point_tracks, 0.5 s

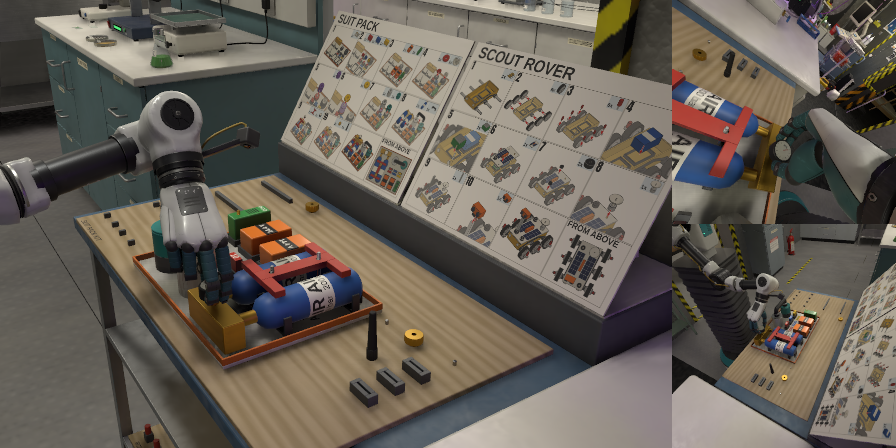R -164 83 946, 0 91 42, 39 39 -84, 28, tips 14 25 124, 25 67 126, 6 68 125, -10 42 56, -22 42 51. Base. Camera 535, 0 -91 -42
0: (203.4, 202.2, 0.896)
1: (206.4, 277.6, 0.967)
2: (215.3, 294.3, 0.926)
3: (0.014, 0.025, 0.124)
4: (0.025, 0.067, 0.126)
5: (0.006, 0.068, 0.125)
6: (-0.010, 0.042, 0.056)
7: (-0.022, 0.042, 0.051)
base: (0.000, 0.000, 0.000)

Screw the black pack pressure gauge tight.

0: (203.5, 201.1, 0.897)
1: (208.5, 279.1, 0.961)
2: (212.7, 290.9, 0.932)
3: (0.018, 0.038, 0.121)
4: (0.023, 0.059, 0.123)
5: (0.006, 0.062, 0.123)
6: (-0.010, 0.043, 0.055)
7: (-0.021, 0.042, 0.050)
